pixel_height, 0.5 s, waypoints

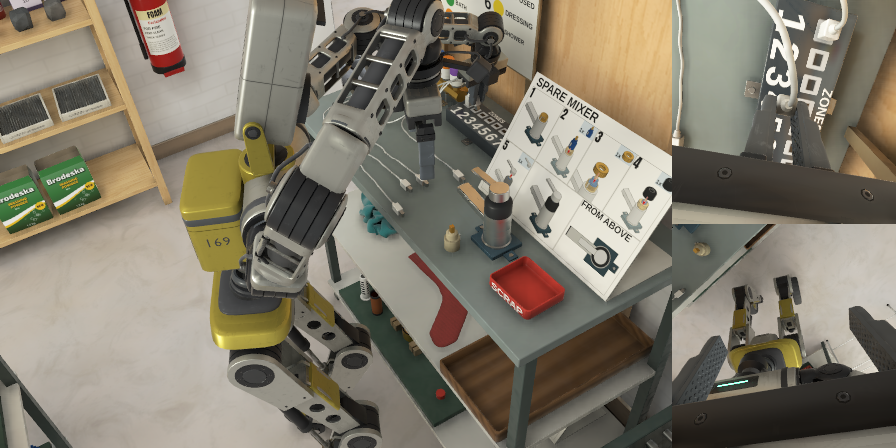R 54 625 817, 0 100 0, 5 0 -100, 110. L 240 969 1445, -9 98 17, 89 0 46, 15. Base. Camera 1085, -8 68 73, 99 12 0

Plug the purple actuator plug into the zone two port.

R420146460 L477094090533501517485 B500500500
